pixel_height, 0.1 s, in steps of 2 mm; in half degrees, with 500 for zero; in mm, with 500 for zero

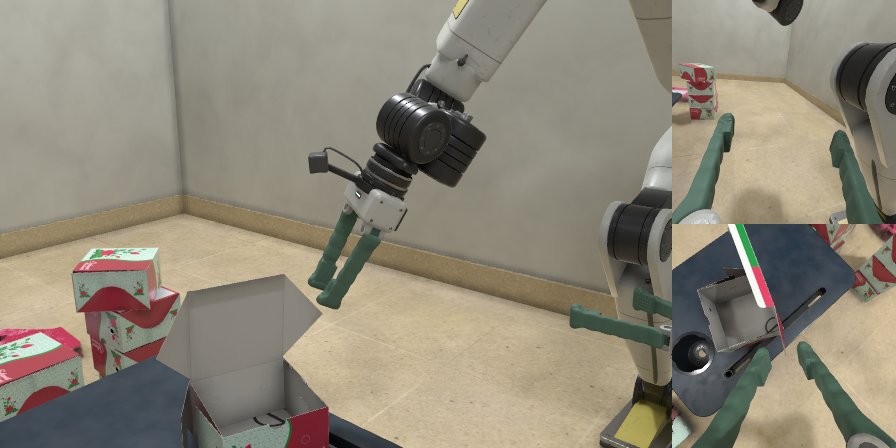R -16 327 812, -46 89 0, -27 -14 95, 35. L 391 368 829, -50 7 86, 87 3 50, 124. Camera 746, 0 28 96, 100 1 0

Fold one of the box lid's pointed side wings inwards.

R321303197499501500491 L610307189
